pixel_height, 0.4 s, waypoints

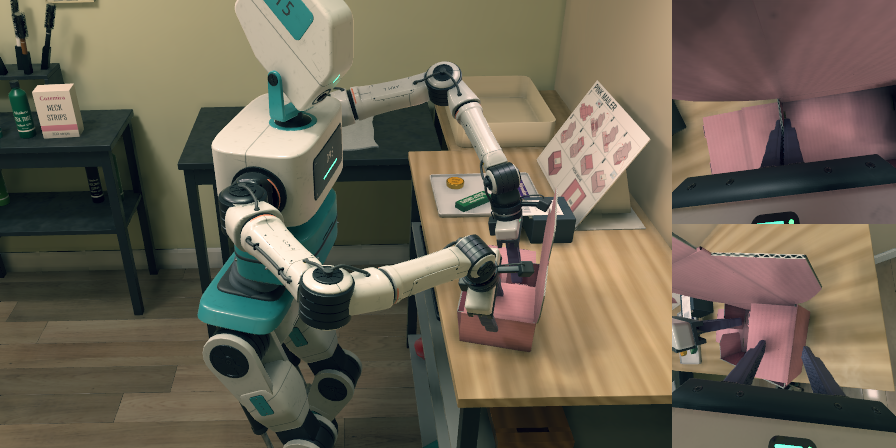R 306 935 1178, 30 83 46, -25 54 -81, 68. L 402 996 1380, 21 98 -6, -29 0 -96, 2. Base. Camera 1031, -1 52 85, 100 3 0

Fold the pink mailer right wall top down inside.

R494308085479500507489 L514278026501500503498
